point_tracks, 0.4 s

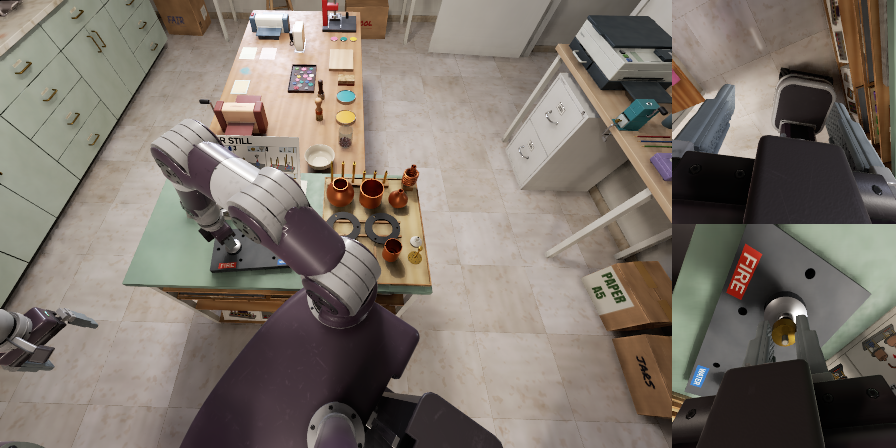R -343 55 887, 0 50 87, -71 -61 35, 25. L -601 267 626, 0 50 86, 57 -71 41, 94. Base. Head -55 60. Camera 875, 0 -50 -86
0: (212.9, 221.4, 0.783)
1: (231.4, 244.9, 0.879)
2: (223.3, 236.1, 0.894)
10: (14.1, 333.3, 0.522)
11: (90.9, 320.2, 0.649)
12: (41.8, 365.4, 0.602)
base: (0.000, 0.000, 0.000)
head: (-0.968, 1.044)

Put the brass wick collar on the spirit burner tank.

0: (213.1, 220.9, 0.783)
1: (229.3, 242.0, 0.884)
2: (225.6, 238.0, 0.891)
10: (14.2, 333.3, 0.522)
11: (90.9, 320.2, 0.649)
12: (41.7, 365.4, 0.602)
